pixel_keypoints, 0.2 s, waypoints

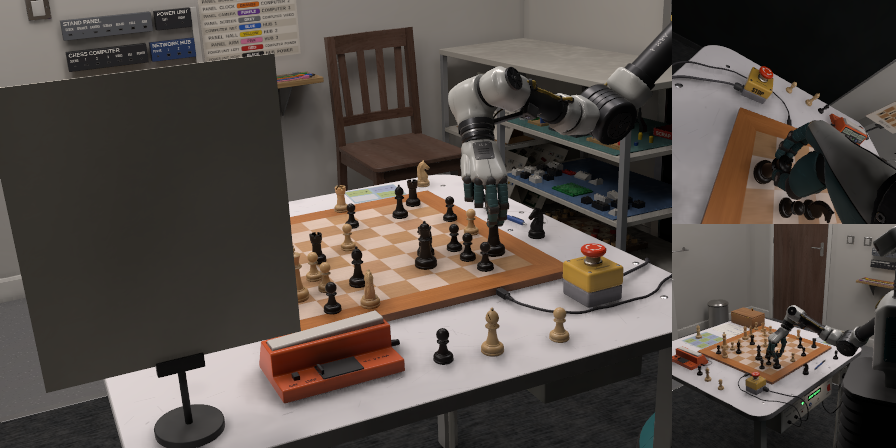R 283 -12 1502, 7 94 33, 2 33 -95, 15, tips 16 32 124, 24 61 124, 7 62 125, -10 41 58, -21 41 53. Base. Camera 591, -7 -94 -33

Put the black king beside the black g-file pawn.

R654393500652483505658496496t500491500i500510501m500510500r500500502l500500502 B500500500
